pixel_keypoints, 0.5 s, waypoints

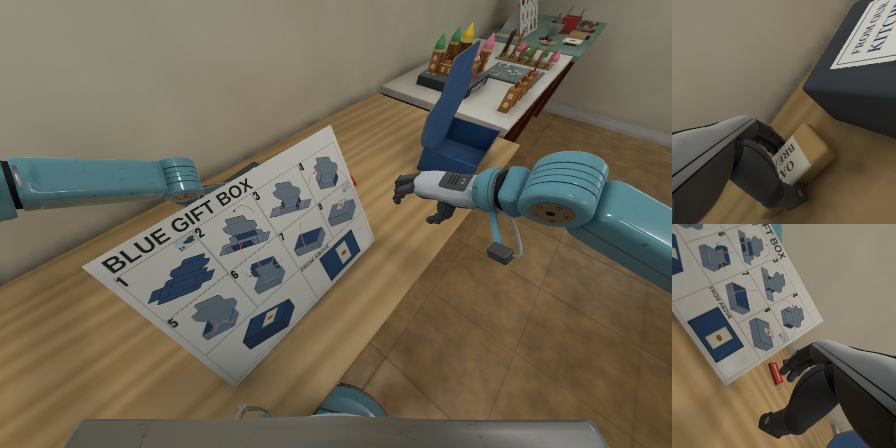R 162 -32 468, -6 30 95, -80 -59 13, 60, tips 15 9 124, 21 84 125, 4 84 125. L -378 -25 636, -12 67 73, 65 61 -45, 55, tips 16 -13 125, 21 -82 125, 4 -83 125. Base. Head 0 52. Camera 1300, 0 -62 -78

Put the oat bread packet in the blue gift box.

R619428487601489489571456490t500501500i500500500m500500500 L345427483366491491358472480t500489499i499509499m500506499 B500500500
